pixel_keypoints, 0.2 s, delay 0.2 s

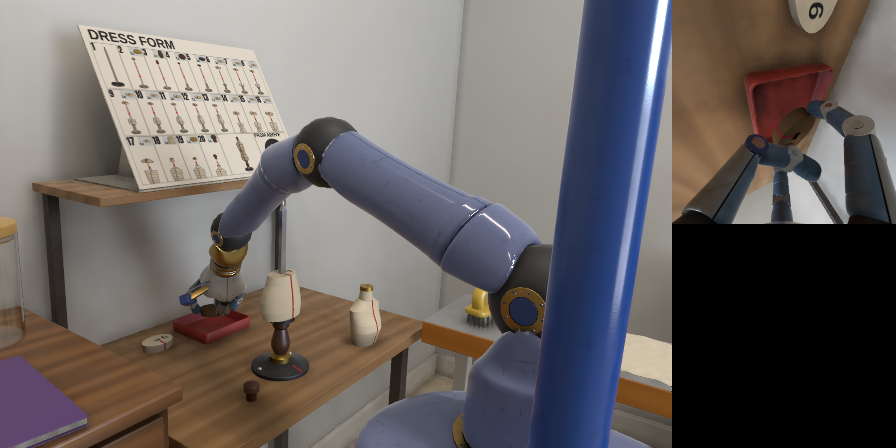R -253 187 1167, -25 70 67, -31 -71 63, 57, tips 0 28 103, 38 16 149, -37 15 149. Base. Camera 492, 4 -98 -21

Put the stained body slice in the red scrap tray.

R386583500383654504378618496t500500499i482497497m517496497 B500500500
